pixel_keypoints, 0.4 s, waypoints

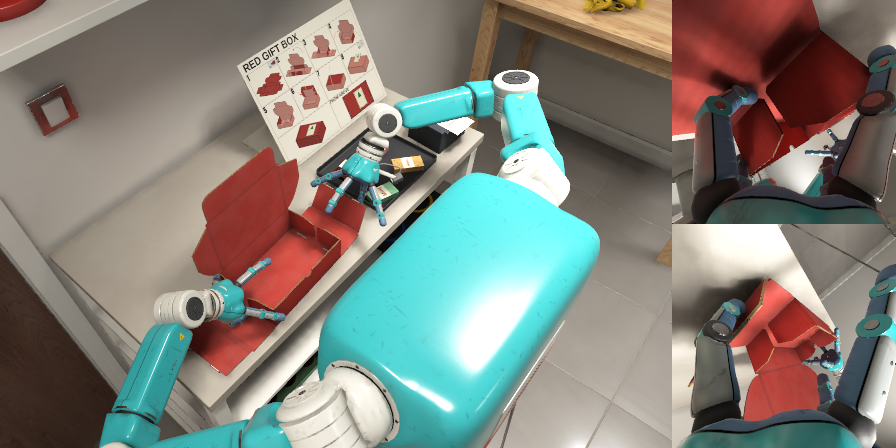R 21 -36 1246, -39 88 26, -48 5 -88, 120, tips 0 -61 126, 98 0 107, 0 73 123, -98 0 106. L -175 152 1152, 47 0 89, -78 -47 41, 126, tips 0 93 110, 45 0 123, 0 -81 120, -84 0 117. Base. Camera 1901, -2 -64 -76

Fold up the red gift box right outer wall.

R528415513521485514491488510t500495496i500500500m500500500r500500500 L380618504392582503442635503t500498501i517500499m500506503r500500500 B500500500
